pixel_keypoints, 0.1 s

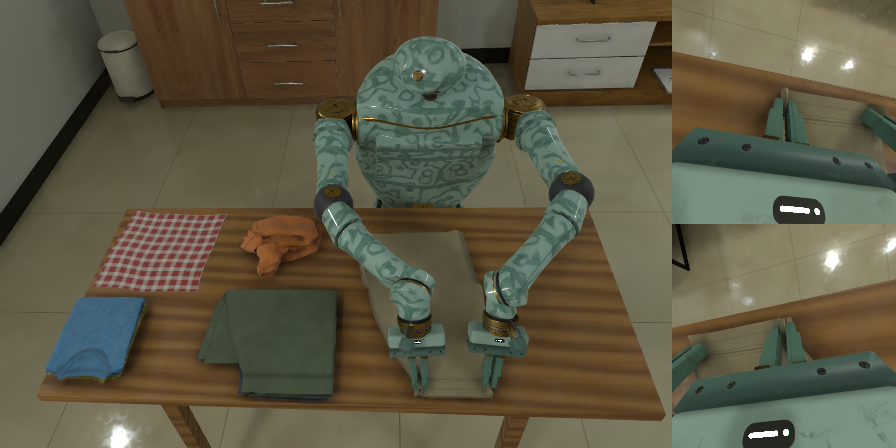R 174 328 1134, 11 95 28, -99 8 13, 8. L 316 323 1125, -7 95 30, -99 -9 7, 6. Base. Camera 1827, -7 -71 -70

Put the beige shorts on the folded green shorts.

R578657500587733501576734500 L660655501647731501656733501 B500500500
